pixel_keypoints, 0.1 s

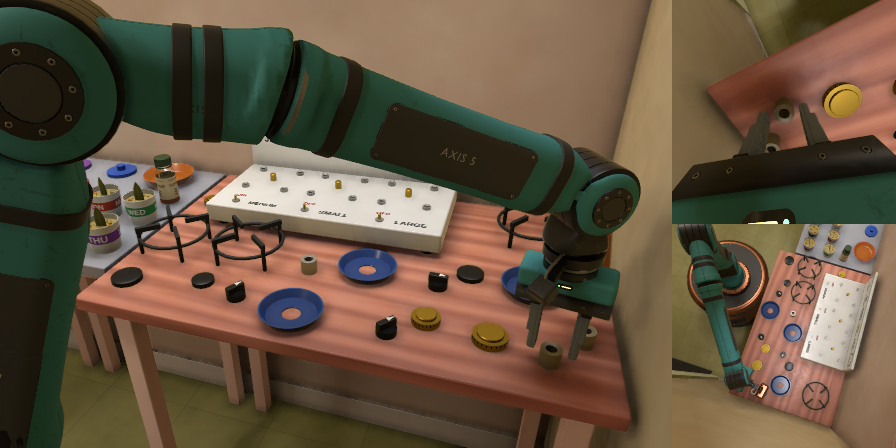R 291 159 707, 3 88 48, -87 -21 44, 42. Camera 522, -2 -88 -48

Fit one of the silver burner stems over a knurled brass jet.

R729578511
